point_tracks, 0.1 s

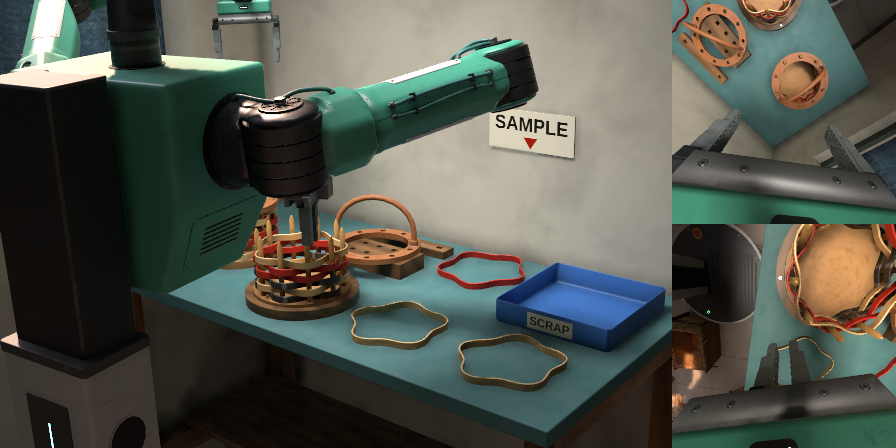R -47 23 1716, 5 95 31, 32 -31 89, 14. L -186 -355 2004, 5 95 32, -100 4 2, 110. Base. Camera 746, -4 -95 -32
0: (305.0, 172.3, 1.679)
1: (305.7, 238.9, 1.701)
2: (312.2, 232.7, 1.732)
10: (243.2, -1.3, 1.965)
11: (217.2, 57.7, 2.005)
12: (278.0, 54.9, 2.002)
base: (0.000, 0.000, 0.000)

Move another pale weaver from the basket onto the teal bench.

0: (282.7, 159.8, 1.704)
1: (283.7, 225.4, 1.728)
2: (289.9, 219.5, 1.759)
10: (243.1, -1.0, 1.966)
11: (217.1, 58.0, 2.005)
12: (277.9, 55.2, 2.003)
base: (0.000, 0.000, 0.001)
